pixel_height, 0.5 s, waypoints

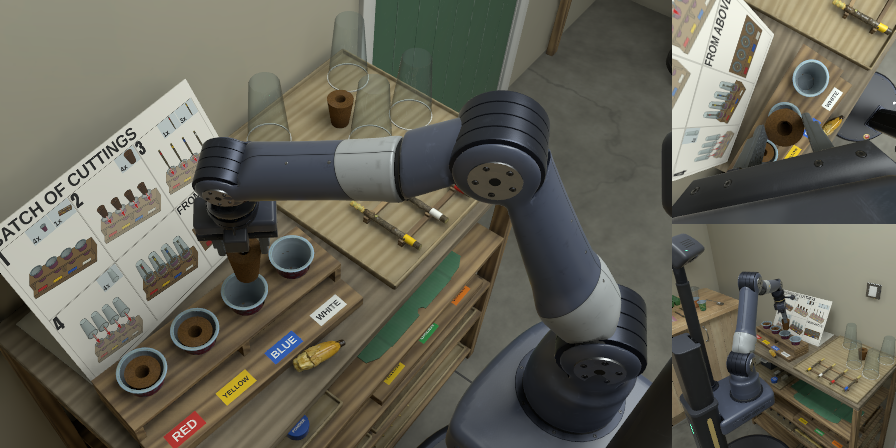R -131 938 683, 0 98 21, 100 -1 6, 52. Base. Camera 1139, 1 79 61, 100 -1 0

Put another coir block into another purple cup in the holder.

R238260175500498501494 B500500500
